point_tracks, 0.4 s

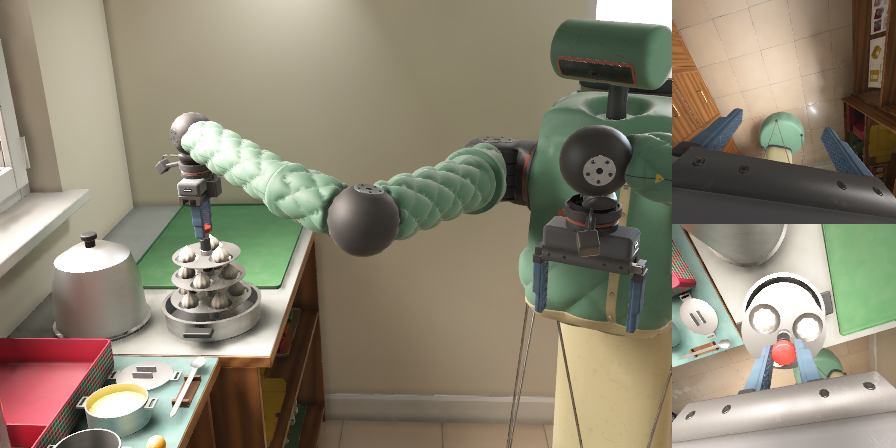R -281 11 1699, 5 93 37, 20 -37 91, 30. L 330 116 1061, 5 93 36, -84 -16 52, 110. Base. Camera 830, -5 -93 -36
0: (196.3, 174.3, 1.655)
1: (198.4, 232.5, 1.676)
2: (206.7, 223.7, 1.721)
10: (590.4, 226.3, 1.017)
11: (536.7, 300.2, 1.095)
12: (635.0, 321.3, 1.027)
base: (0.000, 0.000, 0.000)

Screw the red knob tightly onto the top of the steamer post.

0: (196.0, 174.4, 1.655)
1: (199.3, 229.8, 1.692)
2: (205.7, 226.6, 1.707)
10: (590.2, 226.2, 1.017)
11: (536.6, 300.1, 1.095)
12: (634.9, 321.2, 1.027)
